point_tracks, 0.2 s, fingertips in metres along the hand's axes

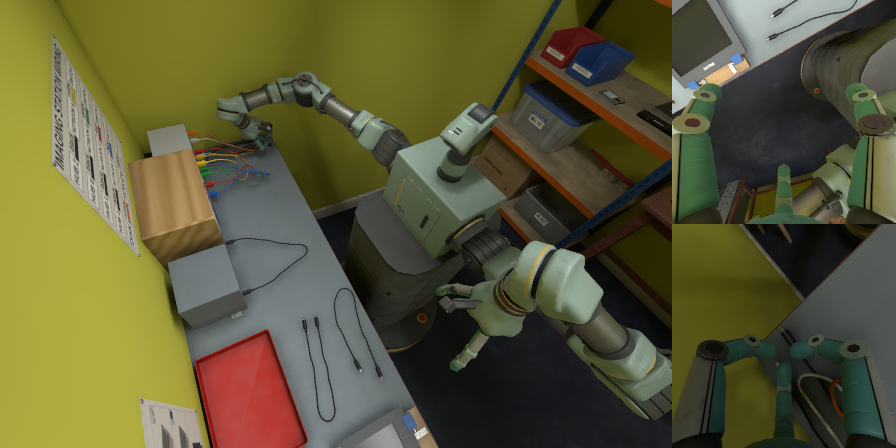R -292 -349 1279, 34 20 92, -69 72 10, 18, tips 0 -17 132, 15 8 132, -15 9 132. L 262 202 605, -9 56 82, -50 -74 45, 142, tips 0 82 147, 71 -41 147, -71 -41 147. Base. Camera 1714, 9 -56 -82
0: (247.7, 125.3, 1.169)
1: (268.1, 136.0, 1.277)
2: (262.1, 142.8, 1.281)
3 thumb: (0.000, -0.017, 0.132)
4 index: (0.015, 0.008, 0.132)
5 middle: (-0.015, 0.009, 0.132)
10: (499.9, 304.2, 0.506)
11: (440.9, 290.7, 0.642)
12: (497.9, 364.2, 0.568)
13 thumb: (0.000, 0.082, 0.147)
14 index: (0.071, -0.041, 0.147)
15 middle: (-0.071, -0.041, 0.147)
base: (0.000, 0.000, 0.000)

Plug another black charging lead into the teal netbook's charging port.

0: (248.4, 129.5, 1.186)
1: (268.8, 140.2, 1.294)
2: (262.7, 146.7, 1.298)
3 thumb: (0.000, -0.017, 0.133)
5 middle: (-0.015, 0.008, 0.132)
10: (499.6, 304.1, 0.506)
11: (440.7, 290.6, 0.642)
12: (497.7, 364.1, 0.568)
